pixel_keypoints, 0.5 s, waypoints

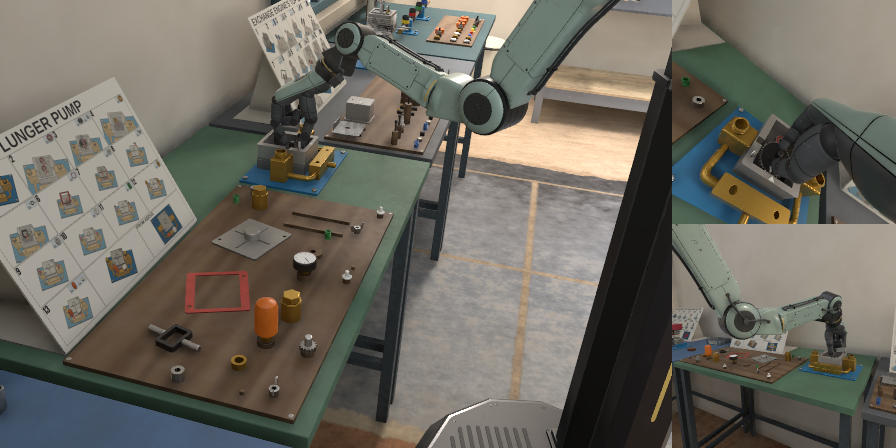R -97 -188 1561, -6 87 48, -96 -18 20, 9, tips 19 37 149, 21 76 151, 8 52 83, -14 49 77. Base. Camera 1458, 6 -88 -48

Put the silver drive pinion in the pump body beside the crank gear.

R459268483461349484452347483t500500500i500500500m500500505r500500502 B500500500
